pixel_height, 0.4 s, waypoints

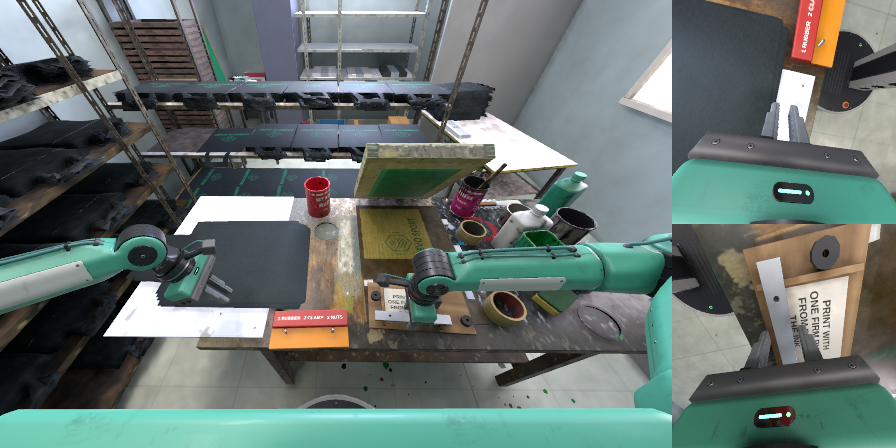R 197 592 246, 1 100 -1, 7 1 100, 42. L -276 517 268, 41 91 1, 3 0 -100, 14. Base. Head 0 45. Camera 625, 0 71 71, 100 0 0

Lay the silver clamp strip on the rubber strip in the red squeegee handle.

R409315032500500501460 L223294107500500500499 B500500500
